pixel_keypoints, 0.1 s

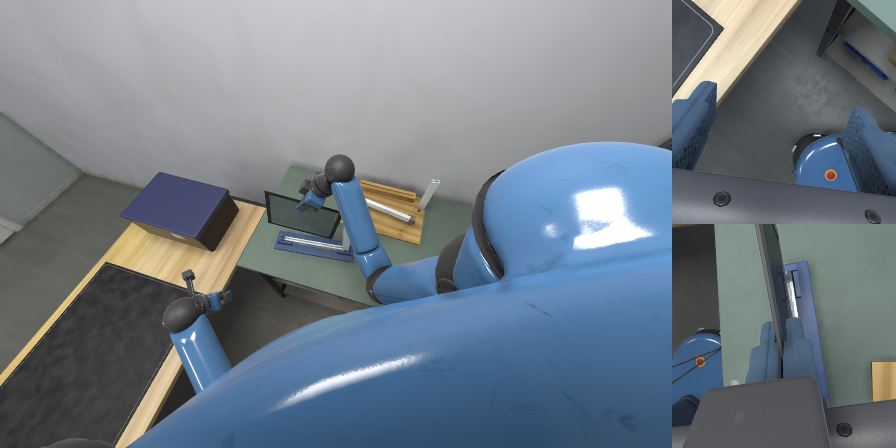R -111 -59 735, -54 33 77, 18 -85 49, 6. L -401 241 735, -23 15 96, 96 -13 25, 94. Base. Head -26 60. Camera 1720, 0 -50 -87

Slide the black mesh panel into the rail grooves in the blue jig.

R484447502466475505467470499 L363620500 B500500500
